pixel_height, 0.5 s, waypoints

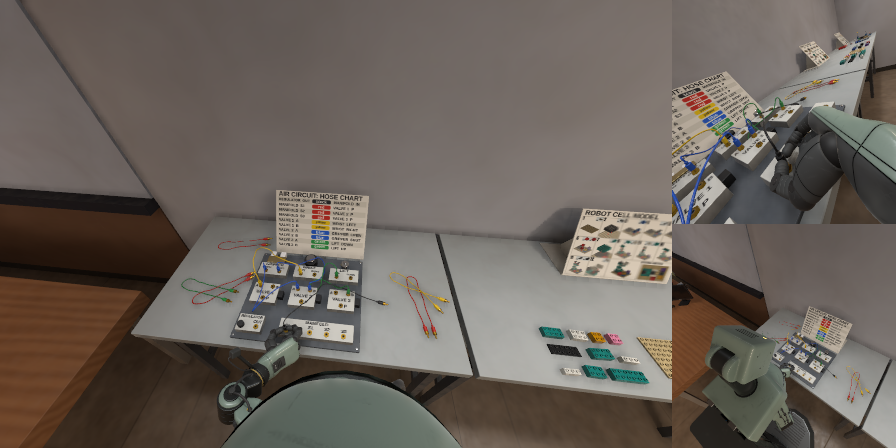R -177 838 337, -14 52 84, 98 -5 19, 1, tips 25 41 129, 25 68 130, 8 54 77, -14 51 69. Base. Head 3 44. Camera 889, 0 70 72, 100 0 0

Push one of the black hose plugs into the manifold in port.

R286329038498501500499t500520489i504481489m500500499r500500499 B501500500
